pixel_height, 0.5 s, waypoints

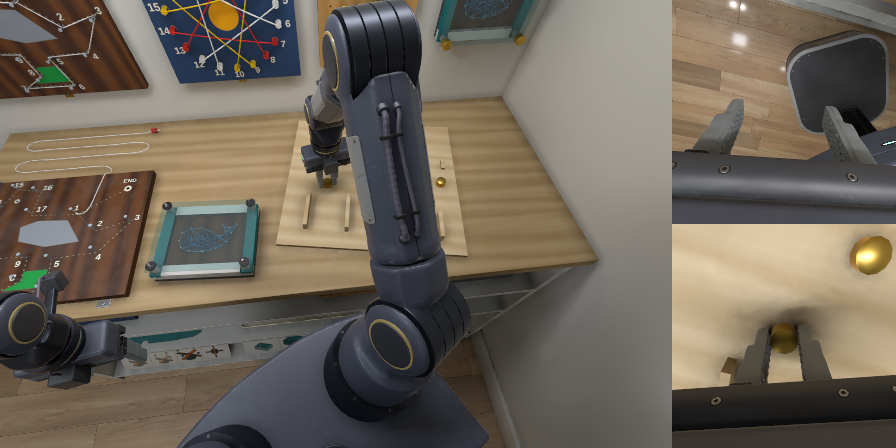R -22 666 543, 0 100 0, 95 0 30, 24. L -360 569 88, 0 100 0, 96 0 27, 72. Base. Head -36 58. Camera 691, 0 85 53, 100 0 0

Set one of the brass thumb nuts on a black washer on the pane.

R323165087501488500491 L113361121 B500500500 E500500
